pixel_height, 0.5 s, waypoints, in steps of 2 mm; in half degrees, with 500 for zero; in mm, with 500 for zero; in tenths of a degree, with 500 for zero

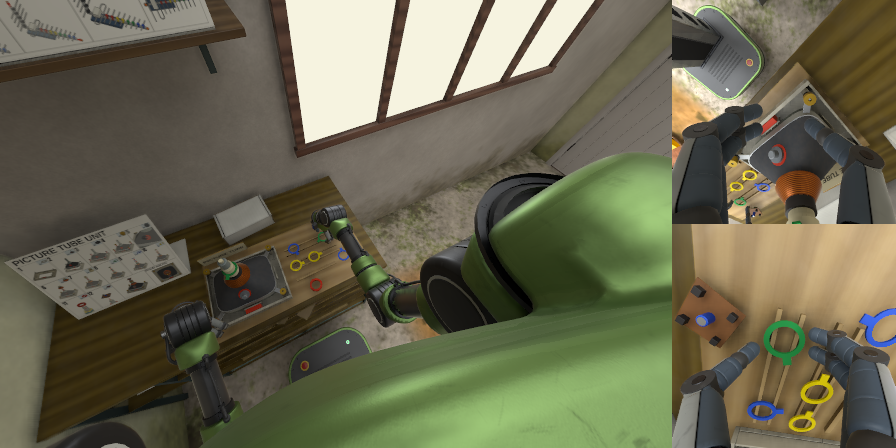R -59 887 491, 0 100 0, 72 0 -70, 54, tips 0 -36 145, 12 35 147, -12 35 147. L -381 747 99, 0 100 0, -92 0 40, 46, tips 0 31 145, 12 -31 147, -12 -31 146. Base. Camera 1730, 0 85 52, 100 0 0

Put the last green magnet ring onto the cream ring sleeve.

R322235414500511500501t500500500i500500500m500500500 L211323492500500500501t500500500i500500500m500499500 B500500500
